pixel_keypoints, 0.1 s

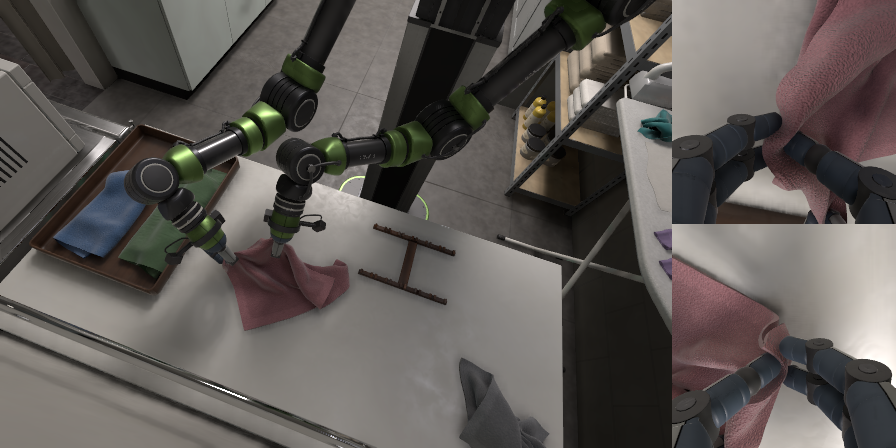R -250 74 736, 6 50 86, -80 -49 34, 0, tips 0 -11 145, 12 6 147, -12 5 147. L -136 44 765, -28 44 85, -11 87 -49, 0, tips 0 7 142, 12 -9 146, -12 -9 145. Base. Camera 1628, 9 -48 -87

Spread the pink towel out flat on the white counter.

R366509502391551502385544502t500515493i500488494m500488494 L449491502440531501442520501t500491497i500508497m500507497
